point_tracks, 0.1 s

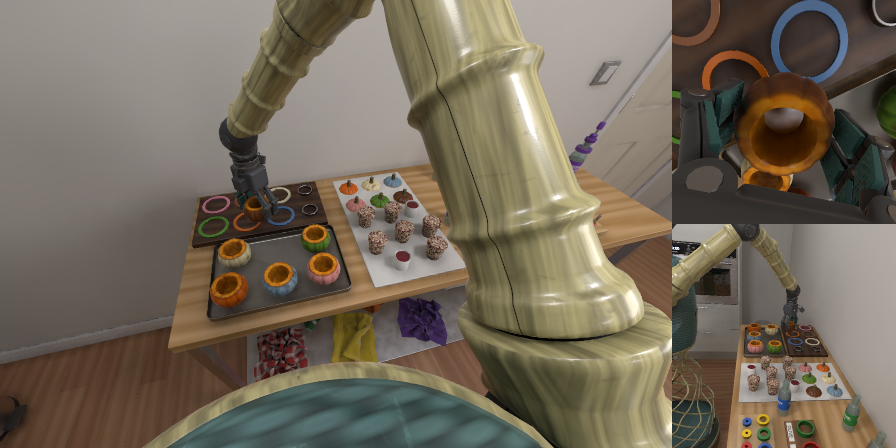R -232 -49 771, 0 71 70, 86 36 -36, 84. Base. Head -16 45. Camera 620, 0 -70 -71
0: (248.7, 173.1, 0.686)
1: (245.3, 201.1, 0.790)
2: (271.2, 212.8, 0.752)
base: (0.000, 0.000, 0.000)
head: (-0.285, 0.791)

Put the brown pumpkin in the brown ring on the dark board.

0: (242.7, 164.5, 0.718)
1: (240.4, 192.4, 0.821)
2: (264.5, 203.2, 0.785)
